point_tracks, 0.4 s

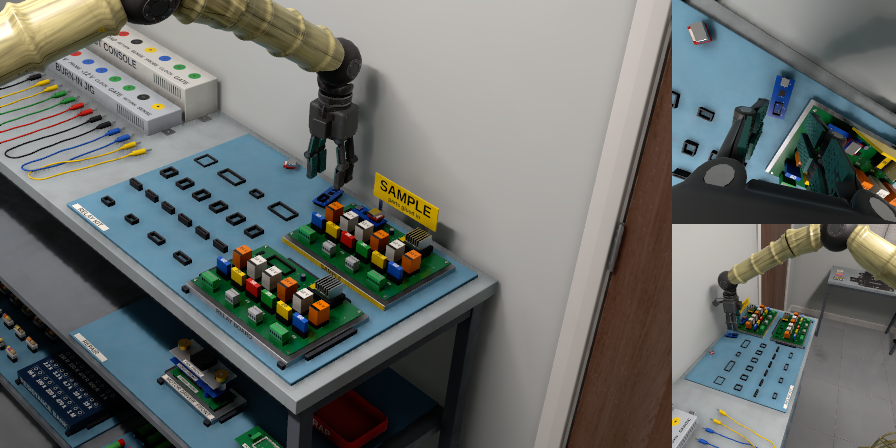R -12 -102 2036, -7 83 55, 82 36 -45, 50. Base. Camera 1147, 6 -83 -56
0: (332.8, 115.0, 1.970)
1: (314.2, 164.4, 2.051)
2: (343.7, 176.4, 2.020)
base: (0.000, 0.000, 0.000)

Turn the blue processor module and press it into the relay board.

0: (332.2, 117.2, 1.994)
1: (313.7, 165.9, 2.076)
2: (343.4, 177.5, 2.046)
